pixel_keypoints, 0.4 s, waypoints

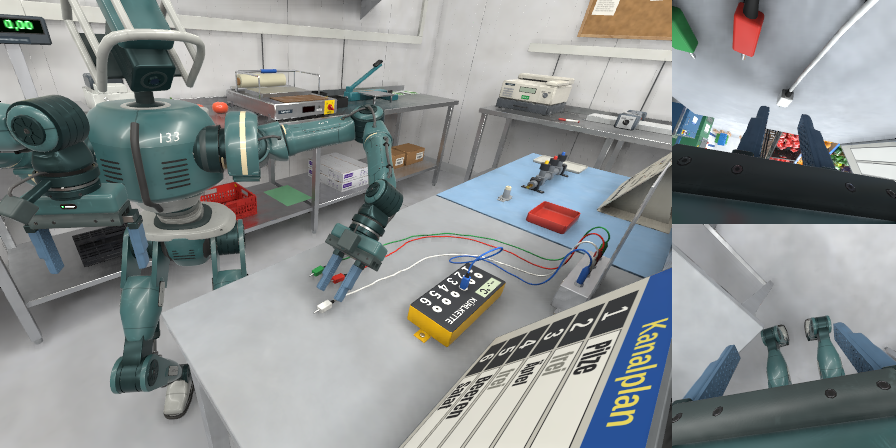R -364 58 509, -6 87 49, -98 4 -19, 110. L -8 127 638, -50 86 -13, 75 36 -56, 35. Base. Camera 465, 6 -87 -49

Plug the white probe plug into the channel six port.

L524538506499624513483604512 B500500500
